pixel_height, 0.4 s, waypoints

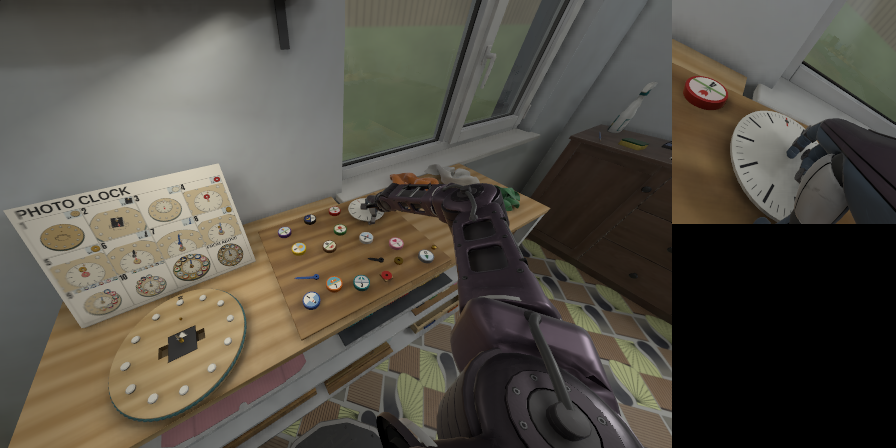R 118 534 632, -13 99 9, -10 -11 99, 43, tips 13 2 99, 13 78 100, 5 37 62, -9 34 56, -18 33 50. Base. Camera 555, 0 67 74, 100 0 0

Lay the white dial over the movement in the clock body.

R367216017499499500493t500505494i500499500m500500500r500500500l501500500 B501500499
